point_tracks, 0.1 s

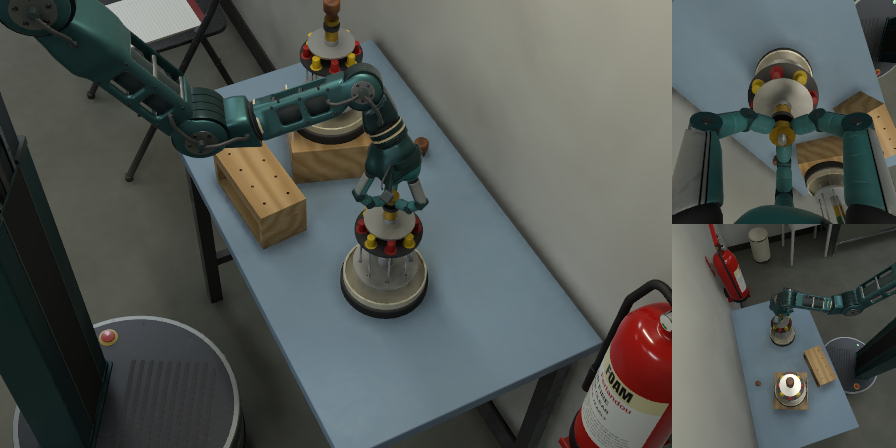R 94 -38 1631, -1 62 79, -77 -50 39, 21, tips 0 -20 135, 15 9 135, -16 9 135. Base. Camera 1503, 1 -62 -79
0: (393.0, 154.6, 1.537)
1: (398.5, 206.9, 1.624)
2: (380.0, 195.4, 1.639)
3: (0.000, -0.020, 0.135)
4: (0.015, 0.009, 0.135)
5: (-0.016, 0.009, 0.135)
base: (0.000, 0.000, 0.000)

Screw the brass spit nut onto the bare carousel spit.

0: (393.6, 155.4, 1.539)
1: (392.2, 207.1, 1.626)
2: (386.0, 196.6, 1.640)
3: (0.000, -0.012, 0.130)
4: (0.009, -0.001, 0.130)
5: (-0.010, -0.001, 0.129)
